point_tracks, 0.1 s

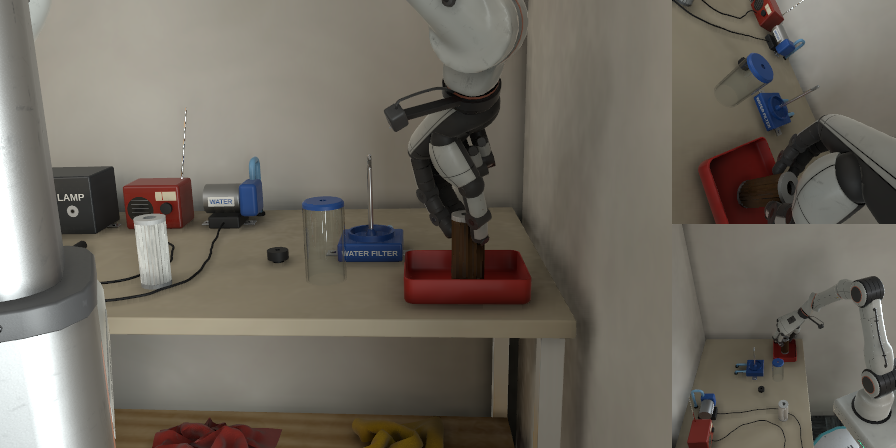R 171 1 924, 35 87 34, -34 -22 91, 35, tips 21 37 176, 34 93 178, 8 94 177, -14 60 80, -31 59 72. Camera 1131, -4 -97 -25
0: (437.7, 140.4, 0.883)
1: (475.6, 228.4, 0.899)
2: (454.3, 219.1, 0.949)
3: (0.021, 0.037, 0.176)
4: (0.034, 0.093, 0.178)
5: (0.008, 0.094, 0.177)
6: (-0.014, 0.060, 0.080)
7: (-0.031, 0.059, 0.072)

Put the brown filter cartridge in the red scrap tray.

0: (437.8, 140.3, 0.883)
1: (476.0, 228.6, 0.897)
2: (453.9, 219.0, 0.949)
3: (0.021, 0.036, 0.176)
4: (0.034, 0.095, 0.178)
5: (0.008, 0.096, 0.177)
6: (-0.014, 0.060, 0.079)
7: (-0.030, 0.059, 0.072)
